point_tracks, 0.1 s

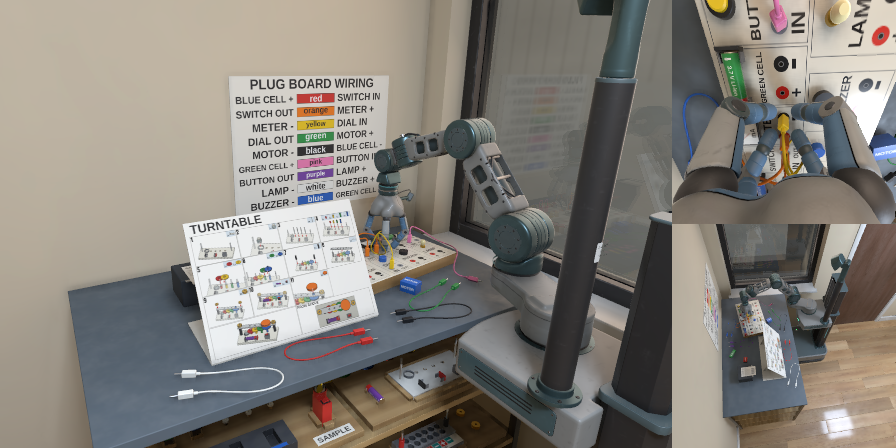R 153 59 1509, -2 94 33, -13 32 -94, 35, tips 0 -26 157, 26 0 157, 0 27 157, -26 0 157. Base. Camera 610, 2 -94 -33
0: (386.3, 205.0, 1.470)
1: (384.5, 238.7, 1.535)
2: (383.8, 245.0, 1.484)
3: (0.000, -0.026, 0.157)
4: (0.026, 0.000, 0.157)
5: (0.000, 0.027, 0.157)
6: (-0.026, 0.000, 0.157)
base: (0.000, 0.000, 0.000)

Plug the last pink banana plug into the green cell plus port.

0: (386.2, 204.4, 1.469)
1: (384.5, 238.3, 1.533)
2: (383.8, 244.3, 1.484)
3: (0.000, -0.025, 0.158)
4: (0.024, 0.000, 0.158)
5: (0.000, 0.025, 0.157)
6: (-0.024, 0.000, 0.158)
